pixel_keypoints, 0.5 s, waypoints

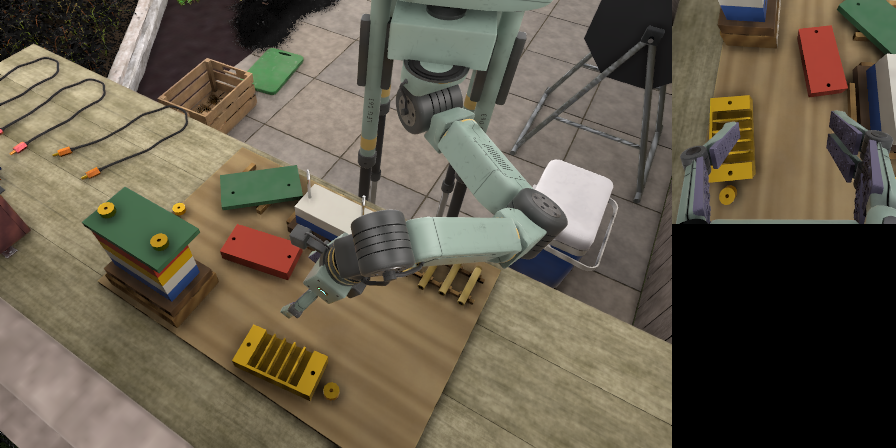R -51 103 776, -44 32 84, 49 -70 52, 95. Base. Camera 824, 0 -61 -80

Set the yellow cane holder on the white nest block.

R476672507429736499461645504 B500500500
